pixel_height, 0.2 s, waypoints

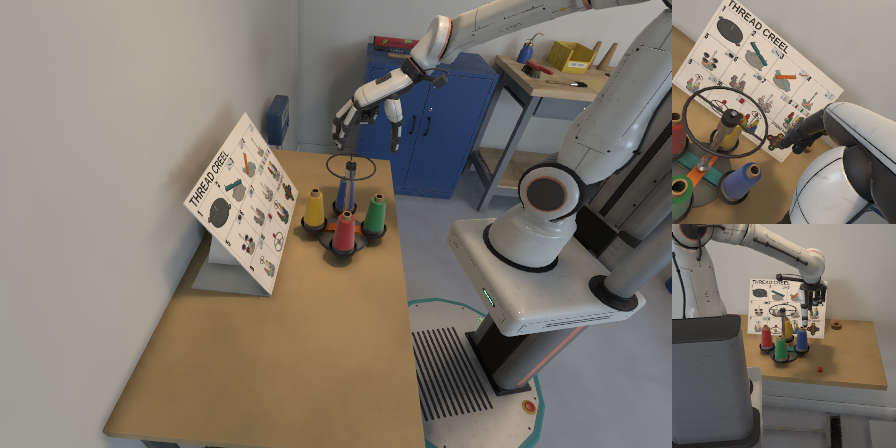R 119 422 804, 0 100 -1, -100 0 2, 124, tips 22 -4 177, 34 139 179, 9 143 178, -14 57 94, -30 55 85. Base. Camera 666, 5 66 75, 100 -8 0

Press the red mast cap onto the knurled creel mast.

R372159173501501499462t500521500i500482499m500480500r500500500l500500500 B500500500
